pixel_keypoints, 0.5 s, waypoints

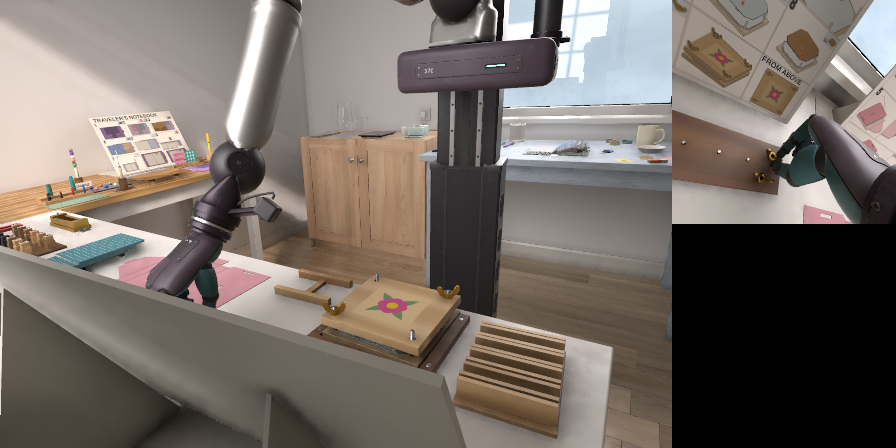R -192 151 560, 7 95 32, -70 27 -66, 0, tips 15 34 124, 17 53 126, 6 44 74, -10 40 66, -21 39 60. Base. Camera 331, -6 -95 -31

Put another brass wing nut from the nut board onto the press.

R355522484379642487362653480t501511497i502489496m501500497r500499497l501501497 B500500500
